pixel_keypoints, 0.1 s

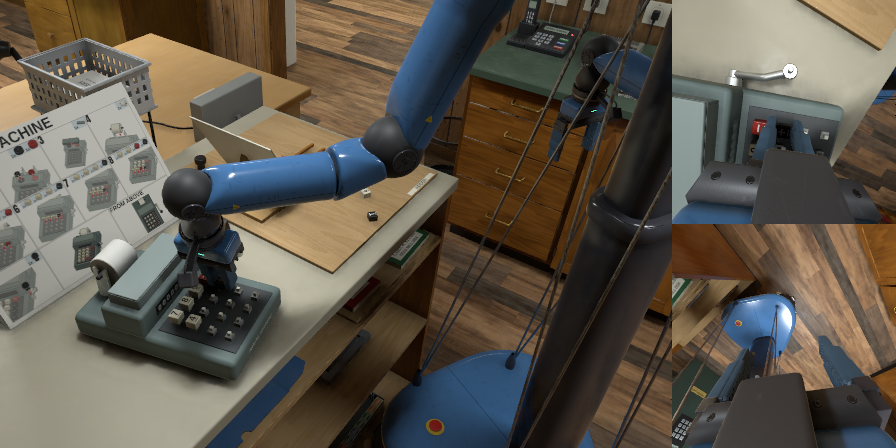R 534 -170 1356, -2 79 62, 88 -27 38, 94. L -198 93 1036, 6 61 79, 94 22 -24, 23. Base. Camera 1636, 3 -79 -62

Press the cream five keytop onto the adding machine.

R747315500 L369513496 B500500500
